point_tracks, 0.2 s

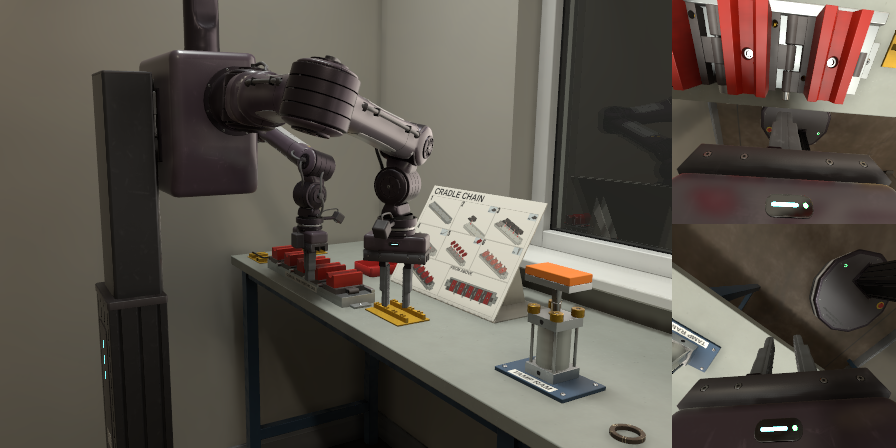R 108 136 1140, 0 98 17, -95 -5 30, 26. L -67 132 1609, -1 99 17, 48 15 -86, 0. Base. Camera 471, 0 -98 -17
0: (395.9, 233.2, 1.119)
1: (407.4, 299.7, 1.133)
2: (382.2, 297.4, 1.147)
10: (308.8, 228.4, 1.589)
11: (310.6, 275.7, 1.601)
12: (307.1, 273.9, 1.618)
base: (0.000, 0.000, 0.000)

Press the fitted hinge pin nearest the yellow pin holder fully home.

0: (396.0, 233.3, 1.119)
1: (407.5, 299.9, 1.133)
2: (382.3, 297.6, 1.147)
10: (309.1, 228.5, 1.590)
11: (311.0, 275.8, 1.601)
12: (307.5, 274.0, 1.619)
